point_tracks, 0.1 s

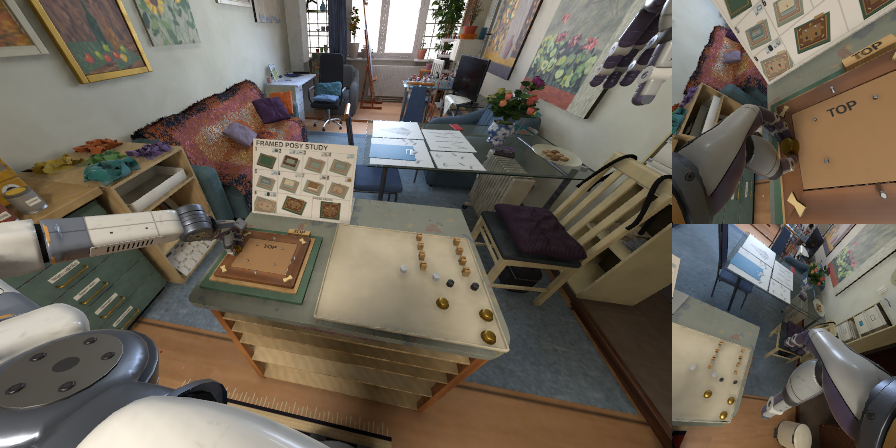R 373 -182 292, 0 75 66, 42 -60 68, 96, tips 15 -12 123, 21 106 124, 4 106 125, -13 107 122, -28 104 102. L -329 76 734, 0 76 65, 7 65 -75, 29, tips 15 -25 124, 24 -69 126, 6 -69 125, -10 -40 66, -22 -39 59. Base. Head 25 41. Camera 599, 0 -75 -66
0: (727.8, -63.4, 0.213)
1: (644.6, 92.4, 0.252)
2: (603.6, 76.7, 0.331)
3: (0.015, -0.012, 0.123)
4: (0.021, 0.106, 0.124)
5: (0.004, 0.106, 0.125)
6: (-0.013, 0.107, 0.122)
7: (-0.028, 0.104, 0.102)
10: (222.3, 218.1, 0.655)
11: (232.4, 252.0, 0.715)
12: (236.5, 241.0, 0.753)
13: (0.015, -0.025, 0.124)
14: (0.024, -0.069, 0.126)
15: (0.006, -0.069, 0.125)
16: (-0.010, -0.040, 0.066)
17: (-0.022, -0.039, 0.059)
base: (0.000, 0.000, 0.000)
head: (0.433, 0.720)

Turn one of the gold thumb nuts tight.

0: (727.9, -63.3, 0.213)
1: (644.5, 92.5, 0.252)
2: (603.6, 76.7, 0.332)
10: (222.6, 217.8, 0.655)
11: (236.1, 250.9, 0.718)
12: (233.2, 241.1, 0.751)
15: (0.006, -0.070, 0.126)
16: (-0.010, -0.040, 0.065)
17: (-0.021, -0.039, 0.059)
